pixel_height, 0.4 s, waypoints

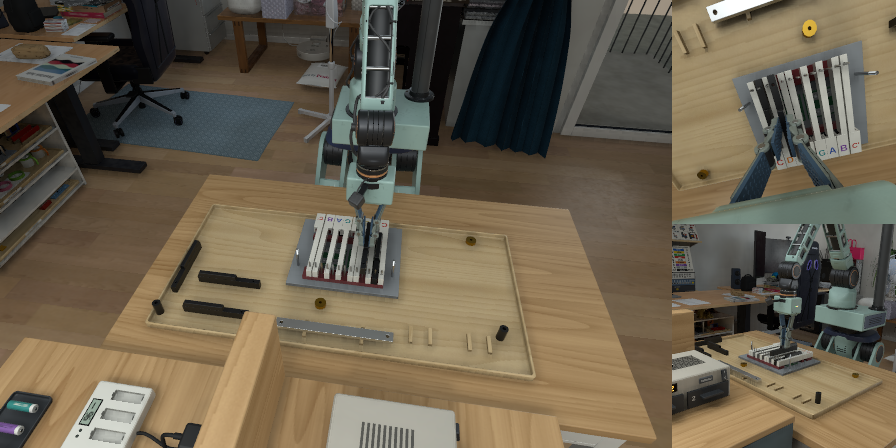R 74 679 696, 0 100 -1, -99 0 16, 10. Base. Camera 779, 0 68 74, 100 0 0

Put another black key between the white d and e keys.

R366239090500500500490 B500500500
